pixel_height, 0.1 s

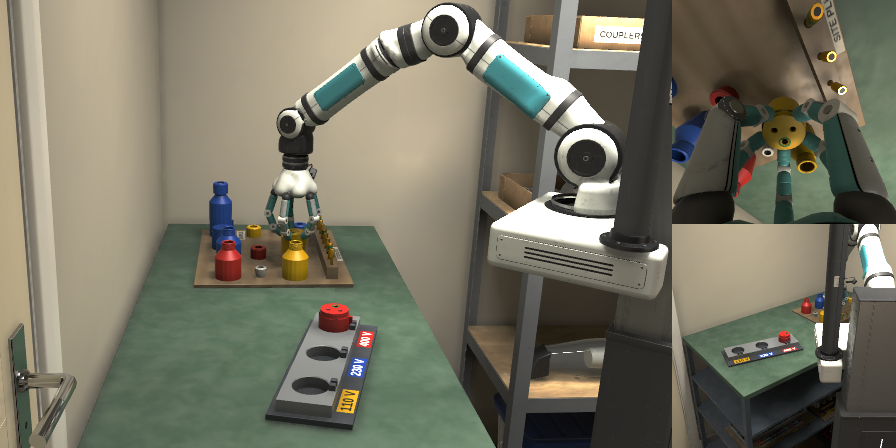R -77 486 1636, 0 100 0, 25 0 -97, 47, tips 0 -32 145, 29 -10 145, 18 25 146, -18 25 145, -29 -10 145. Base. Camera 581, 1 27 96, 100 -4 0

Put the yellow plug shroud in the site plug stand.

R294207153500503500485t500510495i485505493m490487492r509488493l514505494 B500500500
